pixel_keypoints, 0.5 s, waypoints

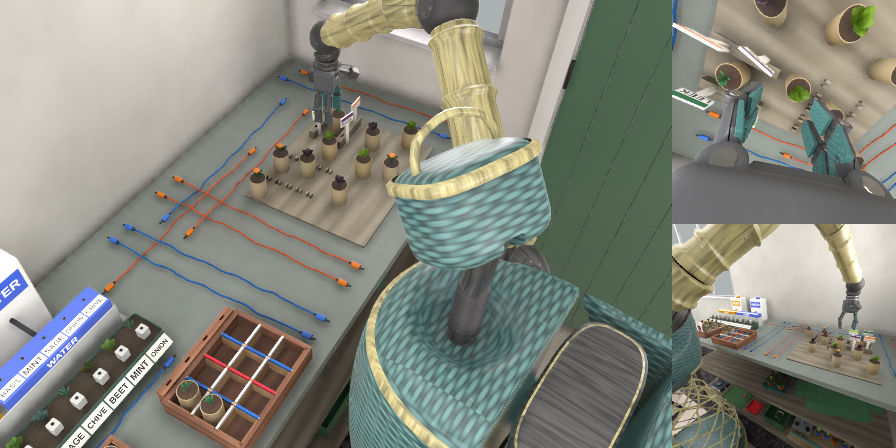R -23 -320 1764, 0 68 74, -30 70 -64, 62. Base. Camera 2060, 1 -67 -75

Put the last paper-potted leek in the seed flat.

R500244541507286537494308540 B500500500
